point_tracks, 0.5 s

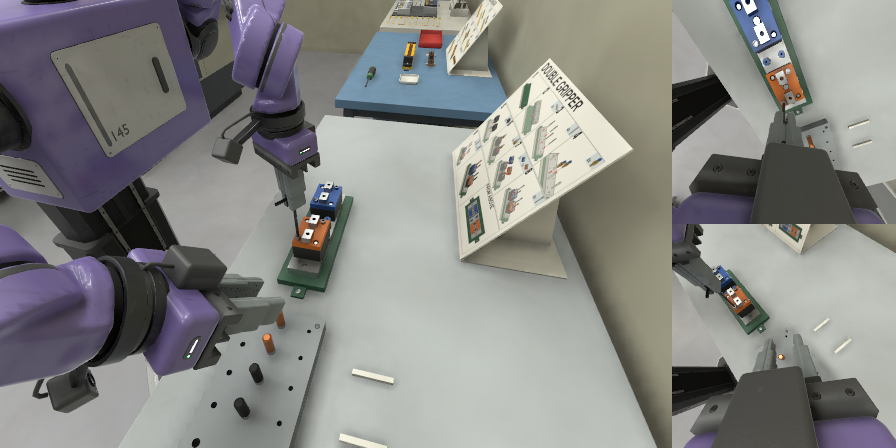R -82 81 331, 49 17 86, 72 47 -50, 26. L -67 -41 499, 5 71 70, 67 50 -55, 4. Base. Camera 471, 0 -73 -68
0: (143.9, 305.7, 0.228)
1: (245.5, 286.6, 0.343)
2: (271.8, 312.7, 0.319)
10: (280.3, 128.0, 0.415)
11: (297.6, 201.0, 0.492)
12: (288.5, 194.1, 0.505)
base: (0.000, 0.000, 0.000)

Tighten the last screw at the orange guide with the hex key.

0: (144.3, 305.4, 0.228)
1: (245.8, 286.4, 0.342)
2: (272.1, 312.4, 0.319)
10: (280.8, 128.0, 0.420)
11: (289.9, 202.7, 0.493)
12: (296.0, 195.6, 0.506)
